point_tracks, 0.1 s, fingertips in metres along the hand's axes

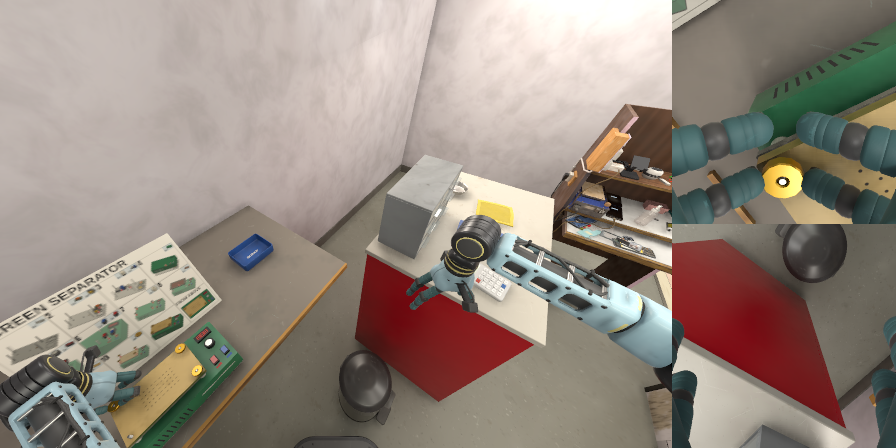R 257 187 563, 0 73 68, -100 0 0, 112, tips 19 -66 131, 19 66 131, -19 66 131, -19 -66 131. L -528 423 547, -5 67 74, 91 -27 31, 10, tips 19 13 107, 19 -13 106, -19 -18 109, -19 18 109. Base. Head 0 43. Camera 776, 0 -73 -68
0: (454.7, 269.1, 0.481)
1: (463.5, 297.2, 0.563)
2: (411.1, 297.3, 0.563)
3 thumb: (0.019, -0.066, 0.131)
4 index: (0.019, 0.066, 0.131)
5 middle: (-0.019, 0.066, 0.131)
6 ring: (-0.019, -0.066, 0.131)
10: (79.6, 390.3, 0.458)
11: (126.0, 393.1, 0.551)
12: (111.0, 399.4, 0.542)
13 thumb: (0.019, 0.013, 0.107)
14 index: (0.019, -0.013, 0.106)
15 middle: (-0.019, -0.018, 0.109)
16 ring: (-0.019, 0.018, 0.109)
base: (0.000, 0.000, 0.000)
head: (0.000, 0.751)

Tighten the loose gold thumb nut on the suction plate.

0: (454.5, 269.1, 0.480)
1: (463.4, 297.2, 0.563)
2: (410.9, 297.3, 0.562)
10: (82.4, 389.7, 0.460)
11: (129.5, 396.1, 0.548)
12: (118.5, 394.1, 0.551)
13 thumb: (0.019, 0.014, 0.108)
15 middle: (-0.019, -0.013, 0.106)
16 ring: (-0.019, 0.013, 0.107)
